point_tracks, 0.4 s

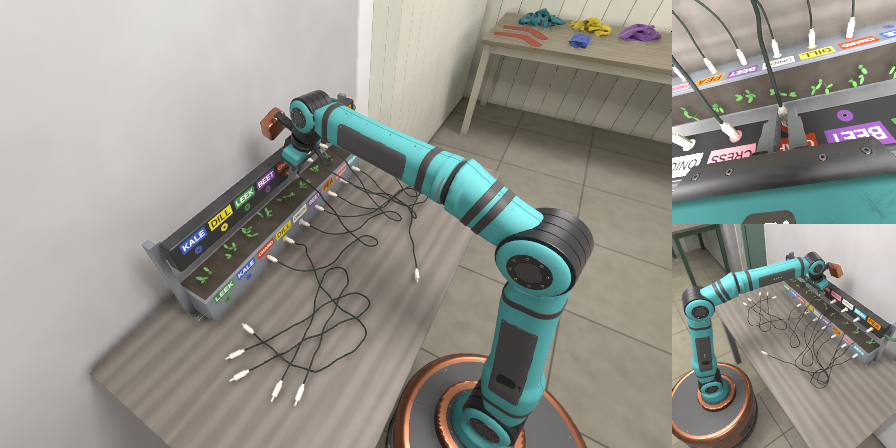R -118 -143 970, -28 52 81, -52 62 -58, 11. Camera 833, -2 -69 -72
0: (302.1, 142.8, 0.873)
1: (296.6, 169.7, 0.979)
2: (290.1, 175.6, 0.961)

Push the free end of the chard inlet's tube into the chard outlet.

0: (297.4, 142.4, 0.881)
1: (290.2, 169.2, 0.984)
2: (285.9, 173.0, 0.972)
